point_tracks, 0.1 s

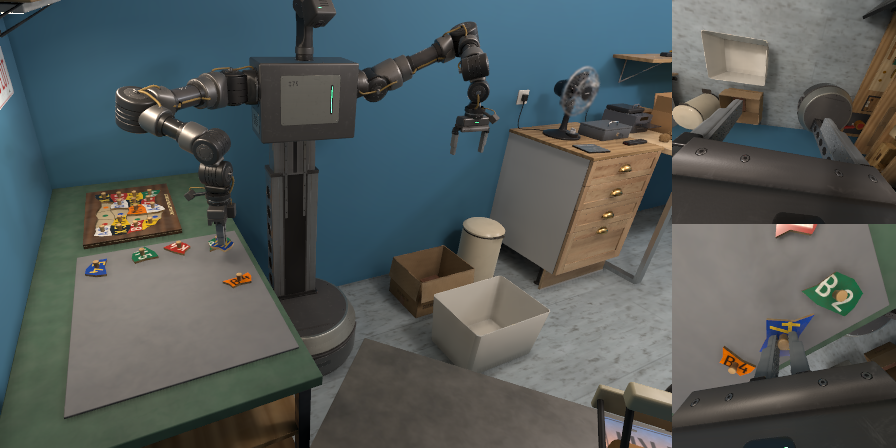R -337 45 1270, -4 89 46, -7 -46 88, 14. L 474 -267 1554, -5 89 46, -93 13 -33, 110. Base. Camera 718, 4 -89 -46
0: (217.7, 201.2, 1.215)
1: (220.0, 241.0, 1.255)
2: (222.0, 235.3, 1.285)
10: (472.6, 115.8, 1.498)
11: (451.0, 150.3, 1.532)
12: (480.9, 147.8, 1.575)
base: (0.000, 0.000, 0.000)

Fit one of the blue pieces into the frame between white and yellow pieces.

0: (204.2, 196.2, 1.229)
1: (206.5, 235.3, 1.271)
2: (209.6, 230.5, 1.298)
10: (472.5, 115.6, 1.498)
11: (450.9, 150.1, 1.532)
12: (480.8, 147.6, 1.575)
